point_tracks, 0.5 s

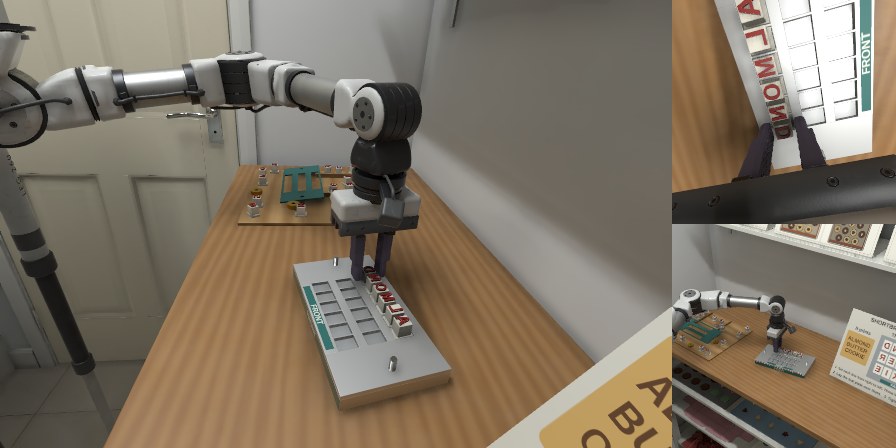R 48 67 507, -5 89 46, -95 9 -28, 26. Base. Camera 329, 5 -89 -45
0: (375.8, 192.7, 0.452)
1: (381.6, 265.9, 0.514)
2: (352.8, 270.0, 0.501)
base: (0.000, 0.000, 0.000)

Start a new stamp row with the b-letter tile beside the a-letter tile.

0: (345.2, 143.6, 0.468)
1: (355.2, 221.3, 0.526)
2: (325.5, 222.2, 0.519)
